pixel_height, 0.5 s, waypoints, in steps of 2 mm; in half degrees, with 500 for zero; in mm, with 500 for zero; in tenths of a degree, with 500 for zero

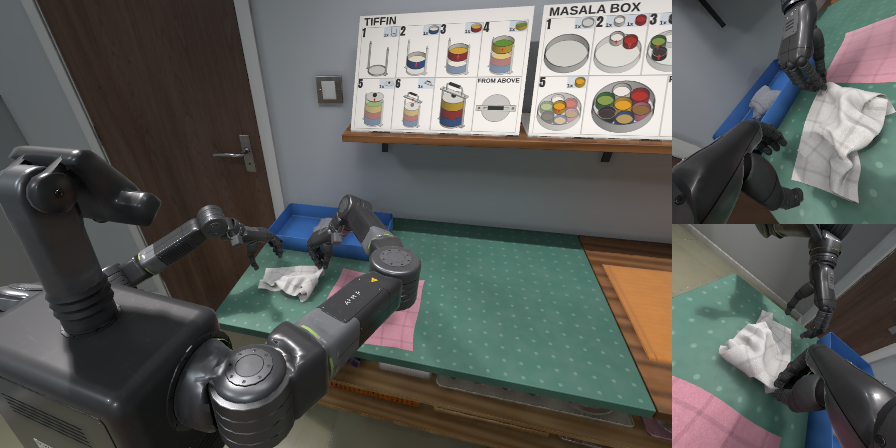R -87 681 815, 0 100 -1, -95 0 32, 0, tips 15 40 125, 21 53 126, 4 51 126, -13 47 122, -27 49 110. L -259 682 853, 8 100 3, -79 8 -60, 66, tips 15 -6 124, 21 -87 125, 4 -87 125, -12 -87 122, -28 -89 109. Base. Camera 1509, -4 55 83, 100 7 0

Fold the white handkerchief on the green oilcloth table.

R322264413500500499500t502520492i498488496m500494497r500500500l500501500 L272259413504541493499t500501500i500500500m499500499r500500500l500500500 B500500500
